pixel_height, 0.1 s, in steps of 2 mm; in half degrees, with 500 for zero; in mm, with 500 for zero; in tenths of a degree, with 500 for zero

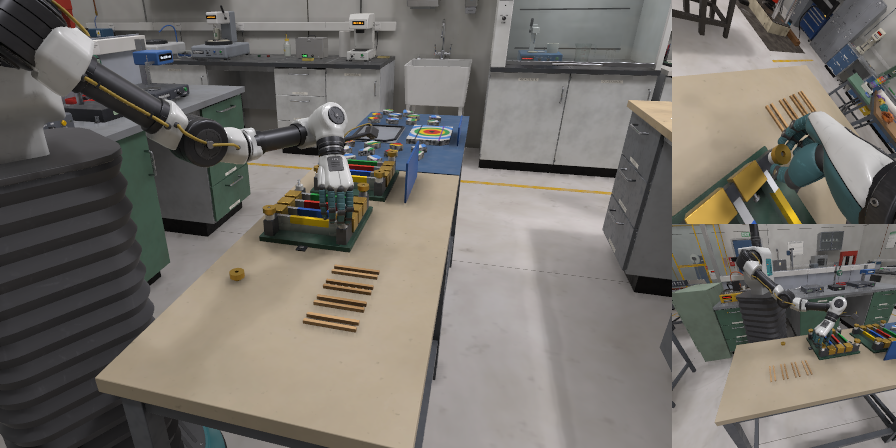R 9 448 989, -1 100 0, 16 0 -99, 30, tips 15 24 125, 22 70 125, 4 69 125, -12 65 122, -28 67 109. Base. Camera 1381, -1 43 90, 100 1 0

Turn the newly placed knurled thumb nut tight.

R342215466500453499504t500498500i500502500m500502500r500505500l500505500 B500500500
